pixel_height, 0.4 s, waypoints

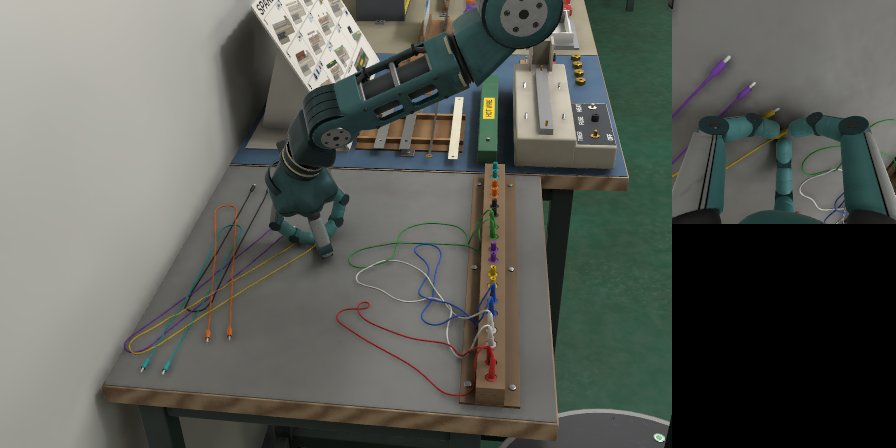R -61 677 1003, 17 97 18, 96 -12 -26, 13, tips 0 -15 136, 13 8 136, -13 7 136. Base. Camera 677, -3 54 84, 100 6 0

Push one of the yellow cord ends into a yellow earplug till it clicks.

R321243000500500500490t500506501i494496500m501499500 B500500500
